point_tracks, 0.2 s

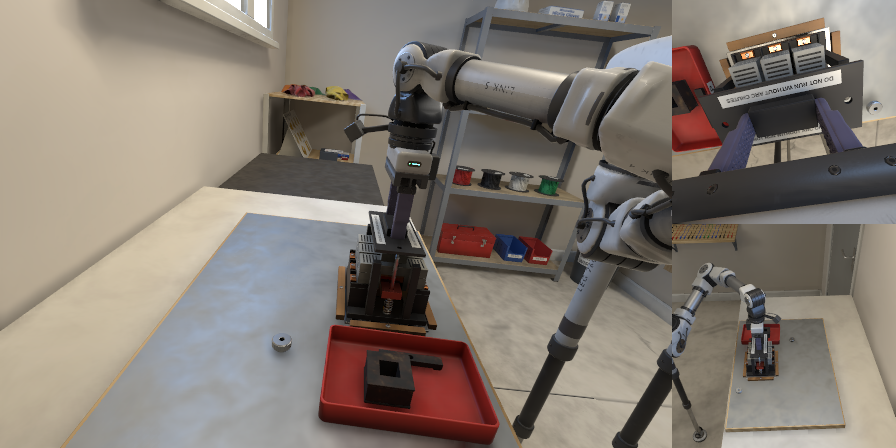R 95 -3 555, -11 92 37, 2 -37 93, 63. Base. Camera 364, 10 -92 -38
0: (408.1, 145.9, 0.510)
1: (398.1, 231.3, 0.516)
2: (391.1, 212.1, 0.594)
base: (0.000, 0.000, 0.000)

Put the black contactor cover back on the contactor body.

0: (406.5, 155.4, 0.515)
1: (395.9, 238.2, 0.527)
2: (390.2, 220.9, 0.593)
